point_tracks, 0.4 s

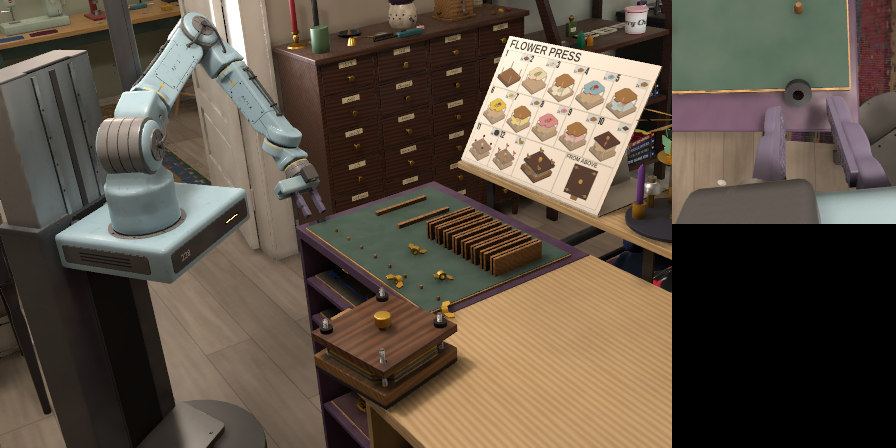R -40 -38 1877, 47 85 -26, -79 26 -56, 30. Base. Camera 788, -10 -90 -42
0: (294.8, 164.9, 1.907)
1: (326.3, 204.3, 1.891)
2: (309.3, 209.7, 1.862)
base: (0.000, 0.000, 0.000)

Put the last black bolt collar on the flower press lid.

0: (300.8, 172.0, 1.911)
1: (331.7, 210.5, 1.882)
2: (313.2, 216.4, 1.860)
